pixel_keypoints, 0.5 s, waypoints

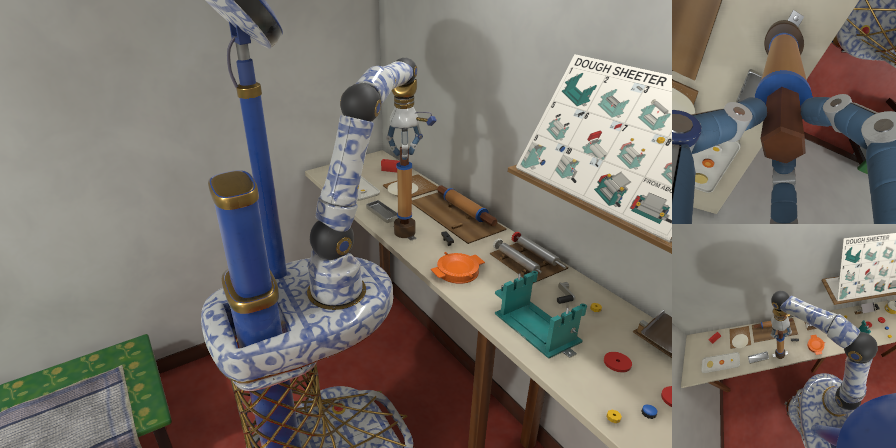R 212 -222 1629, 7 86 51, -90 28 -34, 28, tips 0 -22 146, 19 11 146, -19 11 147. Base. Camera 945, -7 -86 -51

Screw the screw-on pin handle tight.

R567337500571392493563392507t500517492i478487488m522487488
